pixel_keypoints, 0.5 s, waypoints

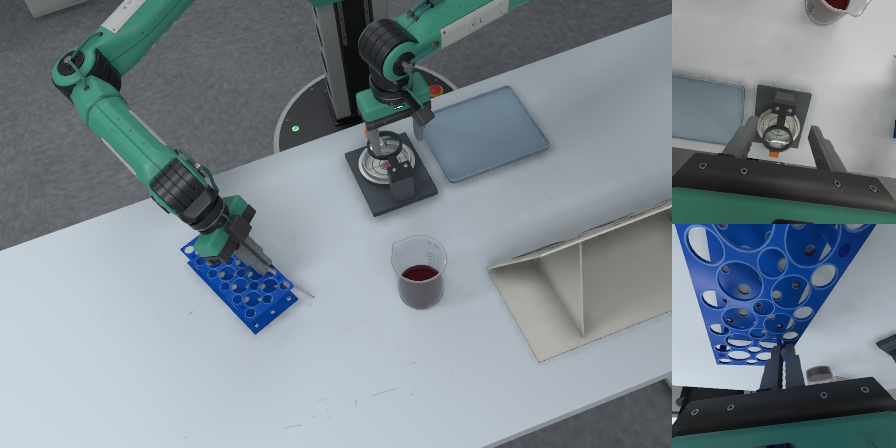R -129 69 1380, 59 62 51, 39 -78 49, 5. L 105 -143 1354, 13 56 82, -94 34 -9, 66. Camera 1962, -12 -57 -82

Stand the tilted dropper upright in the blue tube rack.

R372489486414559494419545492 L555301500
